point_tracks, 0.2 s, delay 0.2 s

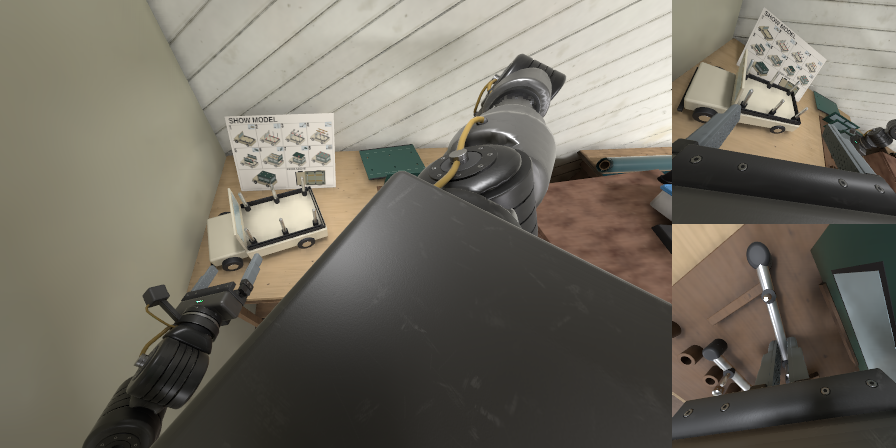R 326 1 896, 1 54 84, 24 -82 53, 11. L -222 93 499, 7 -58 81, 93 -26 -26, 110. Base. Head -52 57. Camera 788, 0 -54 -84
0: (429.0, 204.3, 0.795)
1: (418.4, 226.4, 0.888)
2: (418.8, 219.9, 0.904)
10: (203.2, 315.6, 0.402)
11: (257.8, 258.9, 0.483)
12: (209.1, 271.8, 0.516)
base: (0.000, 0.000, 0.000)
head: (-0.908, 1.003)

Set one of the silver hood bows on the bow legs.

0: (430.7, 196.7, 0.760)
1: (419.5, 219.4, 0.855)
2: (419.8, 215.1, 0.866)
10: (203.1, 315.5, 0.402)
11: (257.7, 258.9, 0.483)
12: (209.0, 271.8, 0.517)
head: (-0.906, 1.002)
